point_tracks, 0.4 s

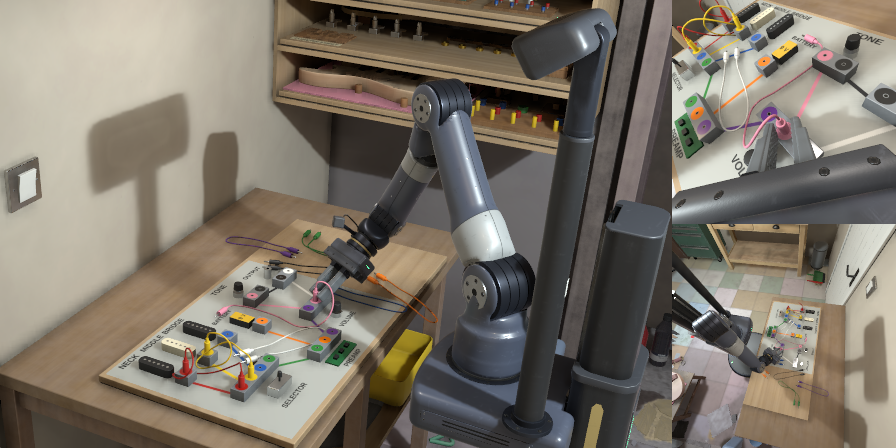R -36 148 1968, -68 72 -16, -57 -37 73, 19. Base. Camera 1035, 5 -90 -43
0: (355.5, 251.2, 1.988)
1: (323.4, 295.1, 1.954)
2: (313.4, 287.4, 1.983)
base: (0.000, 0.000, 0.000)

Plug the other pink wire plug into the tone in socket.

0: (358.3, 247.8, 1.988)
1: (326.0, 291.4, 1.956)
2: (316.6, 284.2, 1.983)
